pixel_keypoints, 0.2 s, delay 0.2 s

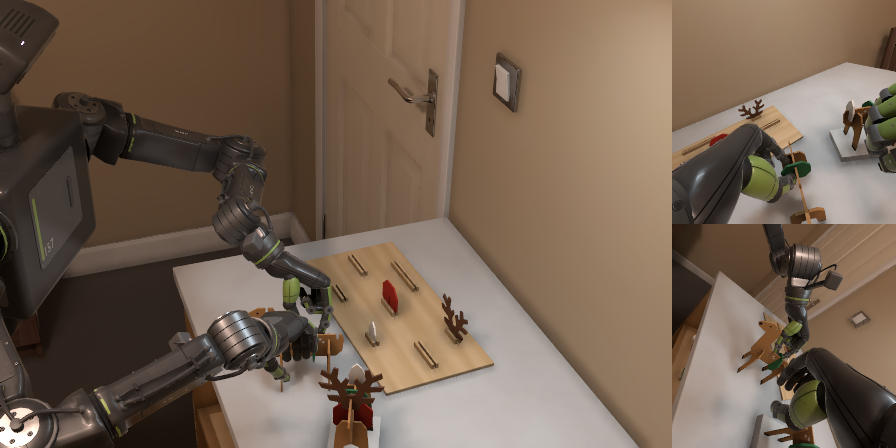R -76 218 1544, 28 69 66, 18 -72 67, 22, tips 15 28 124, 21 65 125, 4 65 125, -12 66 122, -28 68 109. L -41 177 1676, 10 99 13, -99 11 -13, 5, tips 15 -33 124, 16 -61 125, 7 -45 71, -10 -40 63, -22 -39 58. Base. Camera 1947, 1 -84 -53

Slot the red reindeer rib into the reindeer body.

R425634500447722501453693499t500501500i500501500m500500500r500500500l500500500 L468540497468647496485643497t500501500i500499500m499501503r500500503l500500501
